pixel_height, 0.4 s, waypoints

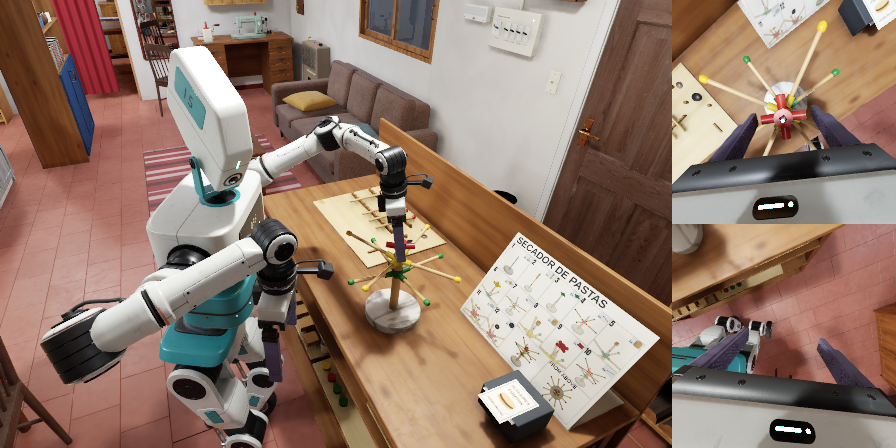R -98 659 540, 0 100 0, -11 0 -99, 128. L 183 680 902, 18 98 -1, -9 0 -100, 99. Base. Camera 949, 0 56 83, 100 -1 0

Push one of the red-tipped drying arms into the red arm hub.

R283344290 L399238292500500501501 B500500500
